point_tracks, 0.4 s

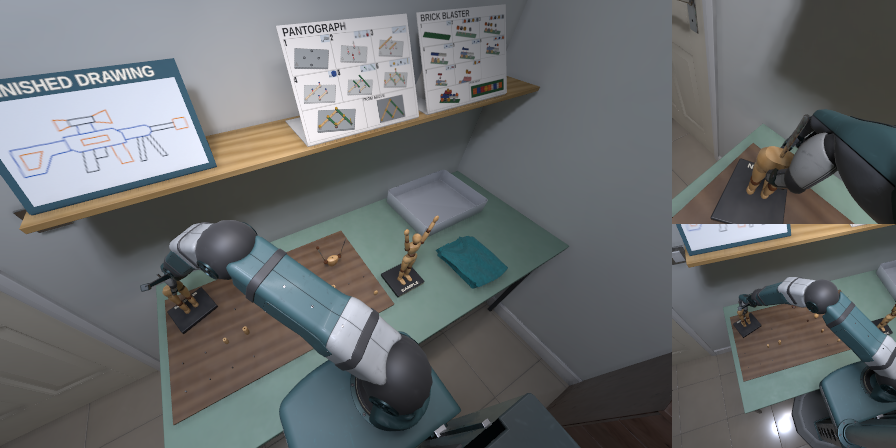R -547 212 843, -24 81 54, -61 -56 57, 14, tips 15 26 124, 15 66 125, 7 45 63. Base. Head -28 47. Camera 947, 0 -68 -73
0: (167.3, 260.1, 0.778)
1: (172.9, 289.8, 0.833)
2: (170.5, 282.7, 0.852)
3: (0.015, 0.026, 0.124)
4: (0.015, 0.066, 0.125)
5: (0.007, 0.045, 0.063)
base: (0.000, 0.000, 0.000)
head: (-0.481, 0.818)

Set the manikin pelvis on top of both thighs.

0: (168.7, 261.3, 0.785)
1: (173.7, 289.3, 0.843)
2: (172.2, 285.1, 0.855)
3: (0.016, 0.038, 0.122)
4: (0.016, 0.054, 0.123)
